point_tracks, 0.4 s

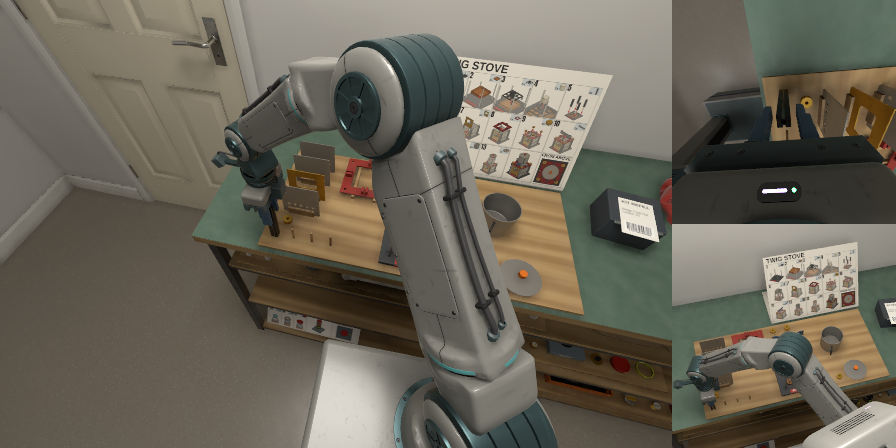R -153 -25 769, 0 58 81, 23 -79 57, 34. Camera 709, 0 -58 -81
0: (259.9, 176.4, 0.671)
1: (265.6, 221.3, 0.754)
2: (273.4, 203.5, 0.784)

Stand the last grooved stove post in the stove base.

0: (259.8, 176.4, 0.671)
1: (265.9, 220.1, 0.756)
2: (272.9, 204.6, 0.782)
